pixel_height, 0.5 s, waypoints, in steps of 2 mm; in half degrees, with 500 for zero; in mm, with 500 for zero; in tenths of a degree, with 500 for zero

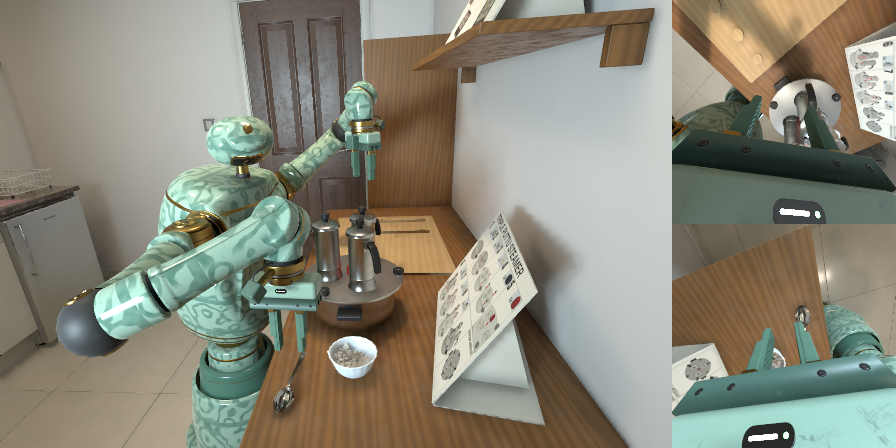R -101 390 516, -2 100 -8, -99 0 16, 30. L 68 221 1052, 0 100 0, 55 -1 -84, 60. Base. Camera 1388, -2 33 94, 100 6 0

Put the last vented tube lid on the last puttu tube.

R289341499499500500500 L362169586500501500500 B500500500
